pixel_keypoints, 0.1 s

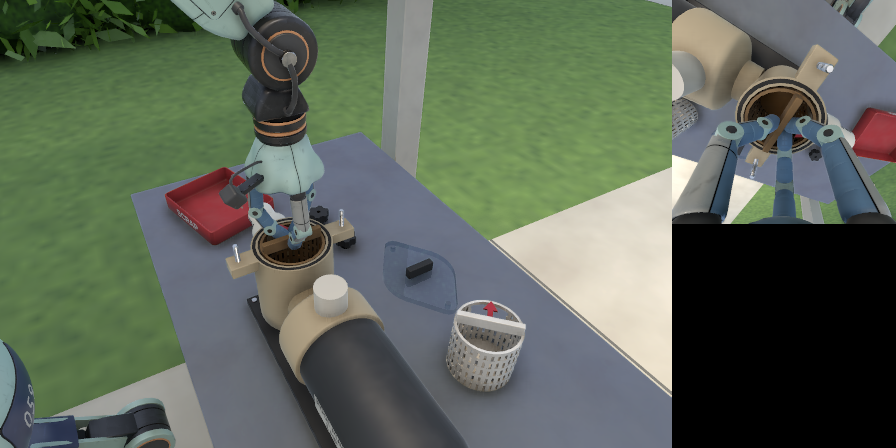R -62 13 658, 1 78 63, -46 -56 69, 5, tips 0 -14 146, 6 5 146, -8 6 145. Base. Camera 1248, -2 -78 -63

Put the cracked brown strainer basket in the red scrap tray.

R444361465454491471449479466t500516492i484487488m515489490 B500500500
